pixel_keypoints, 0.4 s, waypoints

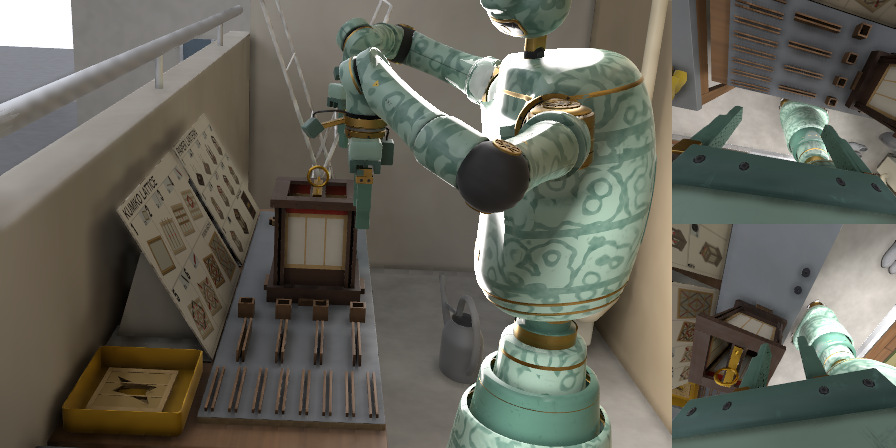R 35 -176 1724, -6 95 30, 80 -14 59, 38. L 40 -23 1292, -4 95 31, -1 -31 95, 110. Base. Camera 1415, 4 -95 -31

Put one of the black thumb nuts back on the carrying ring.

R533324538524409534535402542 L528367500522460500525496500
